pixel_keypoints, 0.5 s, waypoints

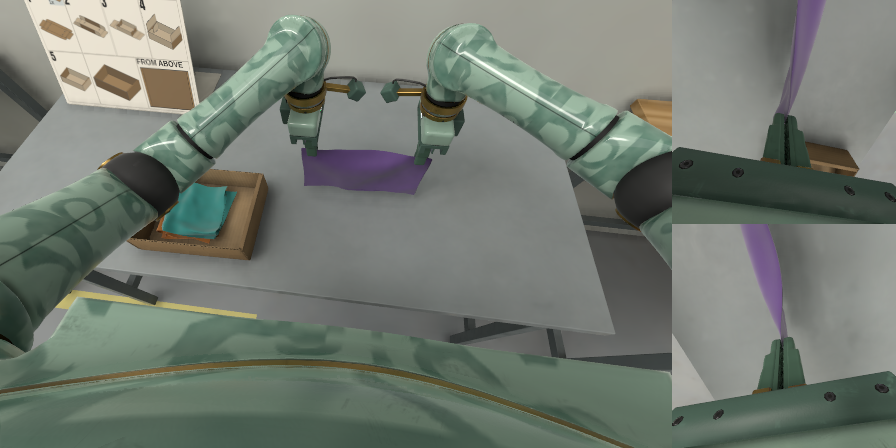R 171 -136 584, 1 45 89, 11 -89 45, 2. L -49 -155 593, 1 43 90, -11 90 -43, 2. Base. Head 7 63. Camera 1399, 0 -45 -89

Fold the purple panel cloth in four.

R602326496583402499582392495 L470314497475389500476381496 B500500500
